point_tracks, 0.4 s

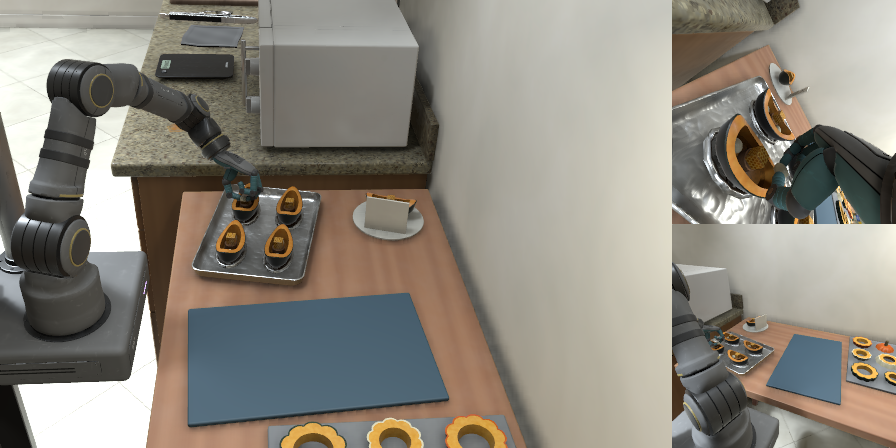R -197 -47 1498, 0 97 26, 98 5 -19, 3, tips 15 26 90, 16 48 92, 5 37 59. Base. Camera 1746, 5 -82 -58
0: (241.3, 145.3, 1.467)
1: (237.9, 200.9, 1.500)
2: (248.3, 201.4, 1.495)
3: (0.015, 0.026, 0.090)
4: (0.016, 0.048, 0.092)
5: (0.005, 0.037, 0.059)
base: (0.000, 0.000, 0.000)

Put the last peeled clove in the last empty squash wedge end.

0: (241.3, 151.1, 1.478)
1: (238.7, 206.3, 1.510)
2: (247.6, 206.7, 1.506)
3: (0.015, 0.029, 0.089)
4: (0.016, 0.045, 0.091)
5: (0.005, 0.037, 0.060)
